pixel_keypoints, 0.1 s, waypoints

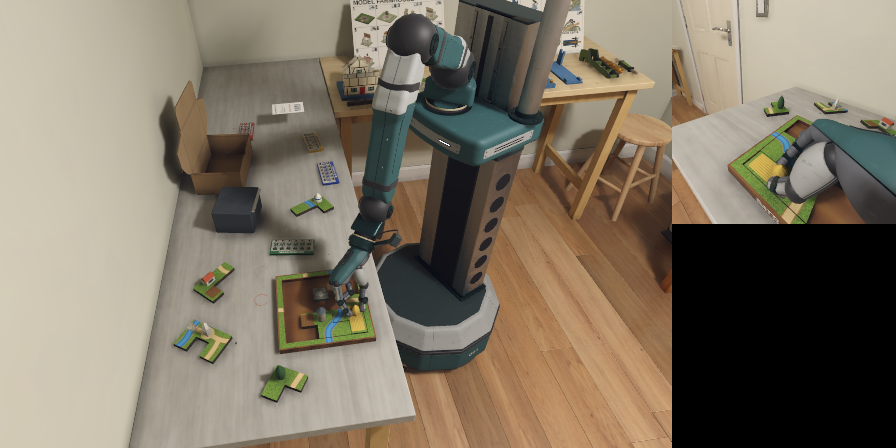R 43 193 1021, 24 94 22, -91 30 -28, 7, tips 15 31 124, 15 62 125, 6 45 63. Base. Camera 863, -3 -74 -67

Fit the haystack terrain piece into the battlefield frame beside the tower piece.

R506552500525622501511629499t500495500i500505500m500499501 B500500500
